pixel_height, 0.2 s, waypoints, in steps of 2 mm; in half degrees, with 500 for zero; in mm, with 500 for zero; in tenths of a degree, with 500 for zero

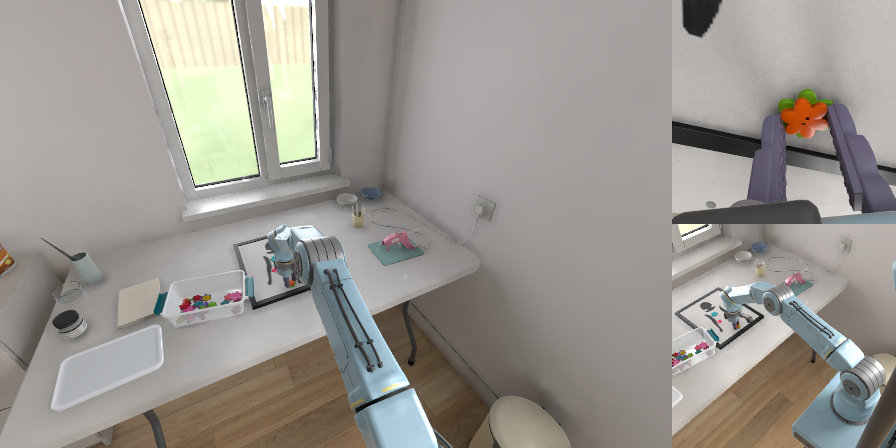R -172 737 734, -1 100 0, 56 0 83, 27. Base. Camera 1504, 0 55 84, 100 0 0

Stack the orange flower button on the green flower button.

R287283383500500500511
